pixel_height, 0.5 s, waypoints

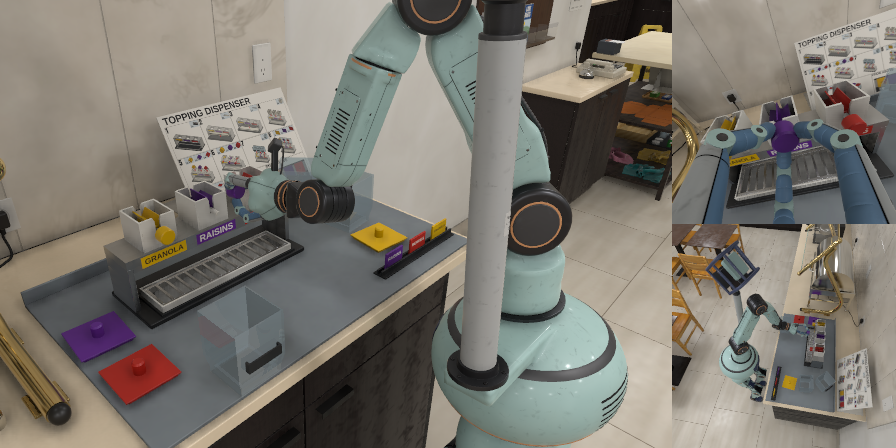R -189 461 963, -70 25 67, 60 70 37, 24, tips 0 -19 145, 18 11 146, -18 10 146. Base. Camera 698, 1 49 87, 100 -1 0

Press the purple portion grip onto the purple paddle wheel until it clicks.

R225216176489517523485t500528484i465482473m534481474 B500500500
